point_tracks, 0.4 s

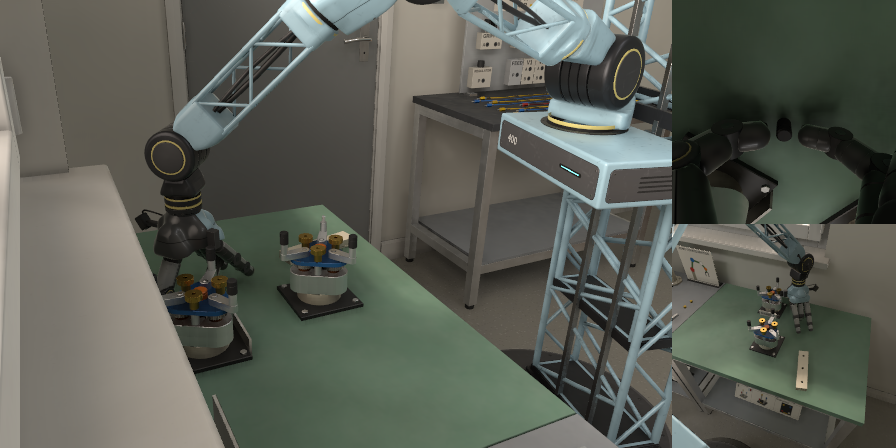R -251 137 1061, -1 91 41, 47 -36 81, 25, tips 0 -25 157, 30 123 159, 0 23 160, -30 125 157. Base. Camera 562, 2 -92 -40
0: (186.1, 239.1, 1.012)
1: (183.4, 306.7, 1.043)
2: (200.3, 294.9, 1.079)
3: (0.000, -0.025, 0.157)
4: (0.030, 0.123, 0.159)
5: (0.000, 0.023, 0.160)
6: (-0.030, 0.125, 0.157)
base: (0.000, 0.000, 0.000)

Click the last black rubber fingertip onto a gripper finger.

0: (186.3, 239.2, 1.011)
1: (185.5, 305.4, 1.046)
2: (198.7, 296.3, 1.074)
3: (0.000, -0.020, 0.157)
4: (0.030, 0.125, 0.157)
5: (0.000, 0.018, 0.160)
